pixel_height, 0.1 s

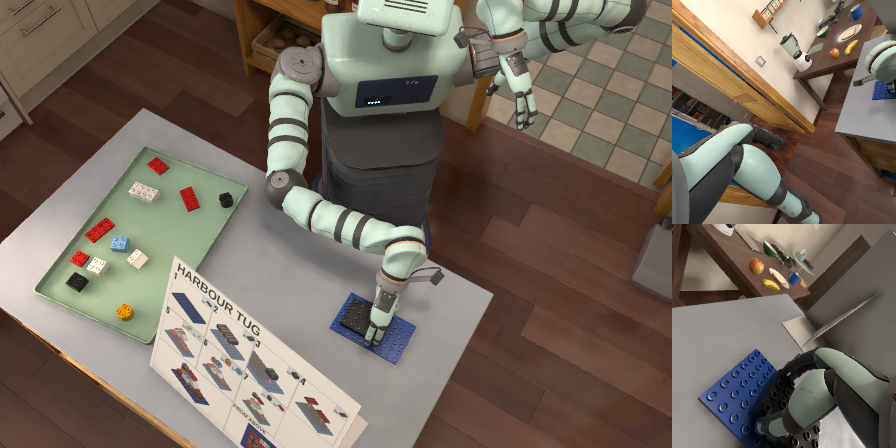R 100 1167 450, 0 100 0, -49 0 -87, 58, tips 12 5 105, 18 75 106, 3 75 105. L 331 866 780, 0 100 0, -52 0 86, 81, tips 13 10 103, 18 -89 104, 3 -90 105. Base. Camera 1199, 0 86 51, 100 0 0

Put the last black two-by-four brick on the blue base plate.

R380326032500500500485t502531495i500480499m500489499 L505107334t500500500
